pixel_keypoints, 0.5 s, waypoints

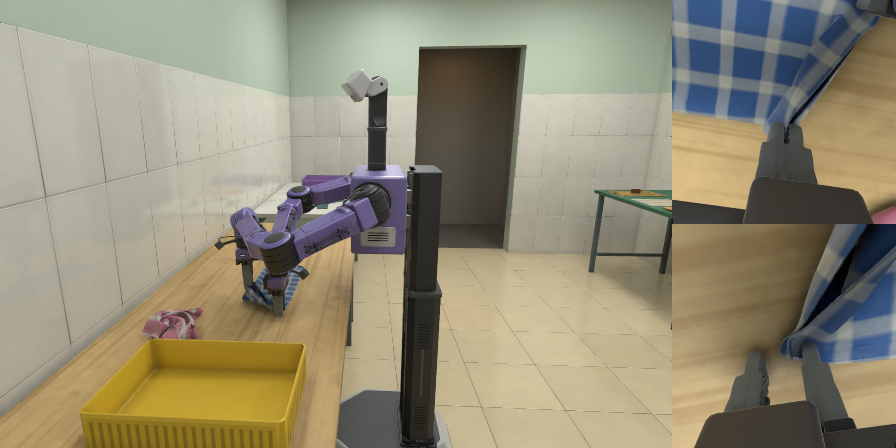R -181 276 1391, 1 96 27, 7 -27 96, 30. L -295 193 1452, 1 97 24, -7 24 -97, 2. Base. Camera 616, -1 -97 -24

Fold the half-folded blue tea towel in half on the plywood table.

R443570509442630494447615515 L407545486409597490410595483
